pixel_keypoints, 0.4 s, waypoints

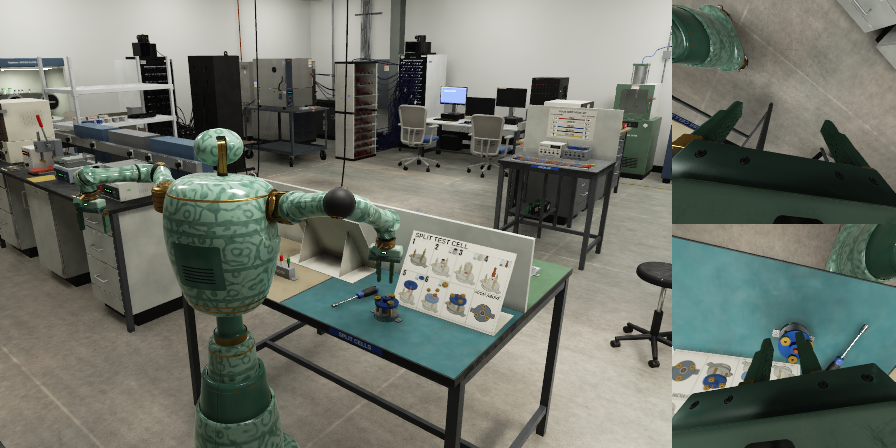R 172 191 1788, 1 95 31, -96 -8 28, 32. L -963 18 2038, 1 95 31, -95 -9 29, 110. Base. Camera 1839, -1 -95 -31

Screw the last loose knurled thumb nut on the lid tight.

R545524482552574482538572482 L255462500 B500500500
